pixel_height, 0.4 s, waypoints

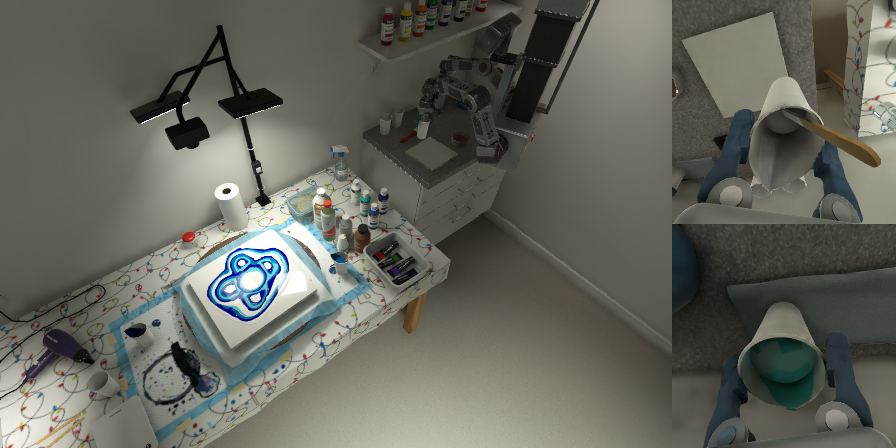R 596 1253 2075, 0 100 0, -72 0 -70, 72. L 395 1090 1568, 0 100 0, -99 0 -17, 53. Base. Camera 1452, -2 76 65, 100 3 0

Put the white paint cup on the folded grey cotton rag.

R448083285500499501500 L423120362500500500496 B500500500
